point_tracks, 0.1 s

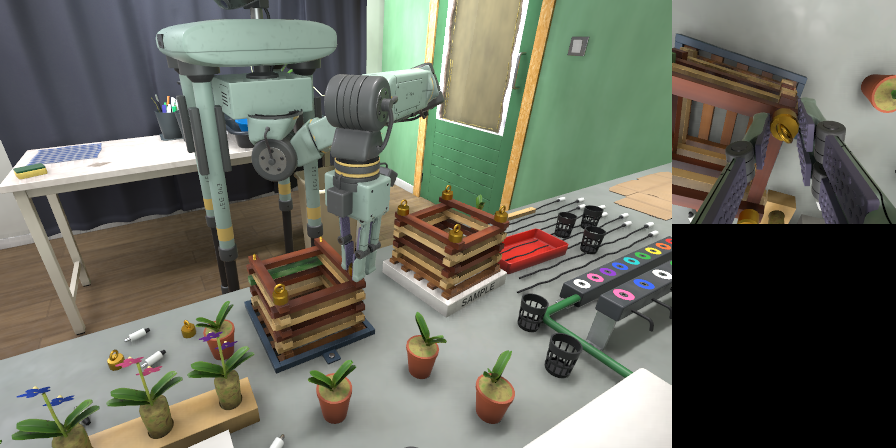R 32 61 596, 1 89 46, 72 31 -63, 22. Base. Camera 471, -1 -89 -46
0: (355.9, 191.5, 0.541)
1: (345.3, 256.1, 0.610)
2: (365.0, 266.0, 0.583)
base: (0.000, 0.000, 0.000)

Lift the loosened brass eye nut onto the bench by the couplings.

0: (355.4, 179.9, 0.533)
1: (346.6, 246.7, 0.601)
2: (362.7, 256.5, 0.575)
